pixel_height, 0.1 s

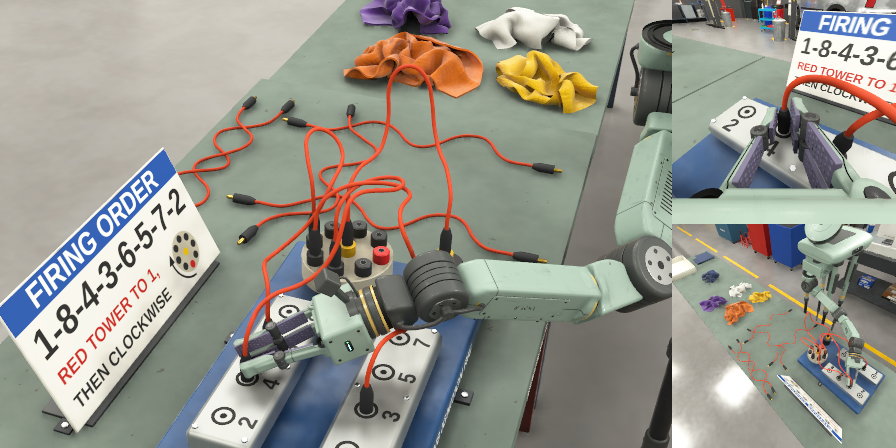R -101 804 871, -93 34 -16, -17 0 98, 16. Base. Camera 911, 0 57 82, 100 0 0

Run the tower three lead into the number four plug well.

R254355111499500501484
